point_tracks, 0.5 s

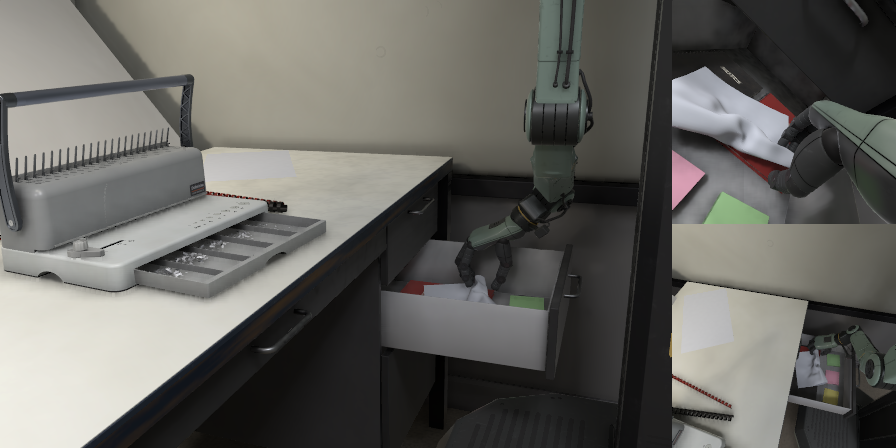R 342 133 1571, -4 93 37, -95 -15 28, 40, tips 20 26 149, 27 85 150, 5 86 149, -16 86 145. Camera 619, -3 -96 -27
0: (488.1, 232.4, 1.527)
1: (494.6, 282.2, 1.562)
2: (468.6, 277.6, 1.579)
3: (0.020, 0.026, 0.149)
4: (0.027, 0.085, 0.150)
5: (0.005, 0.086, 0.149)
6: (-0.016, 0.086, 0.145)

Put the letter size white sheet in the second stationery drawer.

0: (493.2, 209.4, 1.506)
1: (502.1, 261.0, 1.535)
2: (475.4, 258.0, 1.551)
3: (0.019, 0.026, 0.149)
